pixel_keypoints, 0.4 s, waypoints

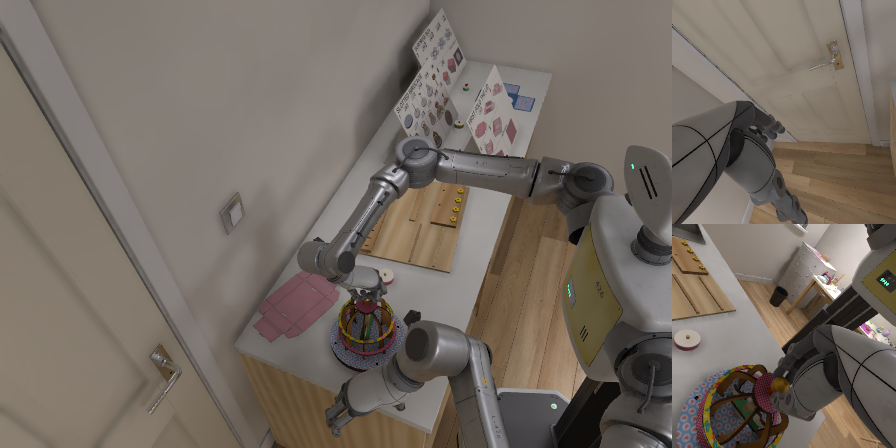R 78 193 1315, 8 68 73, 99 -12 1, 18, tips 16 34 134, 26 68 136, 7 69 135, -11 44 68. L 57 341 908, 7 68 73, 97 -21 9, 104, tips 9 10 133, 25 -112 135, 6 -113 135, -11 -113 131. Base. Camera 1310, -7 -68 -73

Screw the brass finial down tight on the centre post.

R527564501525602505531609496t502516495i498490497m500492497r500500495 L528730501562761500497786500 B500500500
